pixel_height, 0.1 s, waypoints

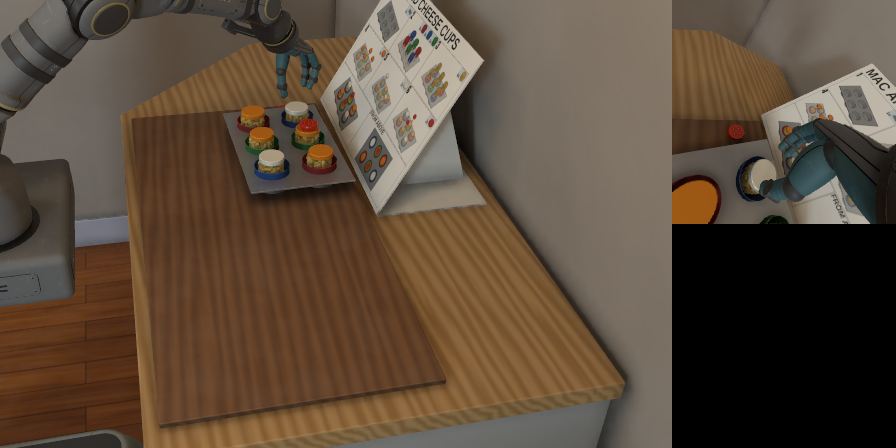R -54 685 1410, -1 100 0, 65 1 76, 45, tips 13 11 104, 18 68 105, 4 68 105. Base. Camera 788, 2 57 82, 100 -3 0

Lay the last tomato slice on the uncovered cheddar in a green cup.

R291080102500514499501t500500500i500500500m500500500 B501500500
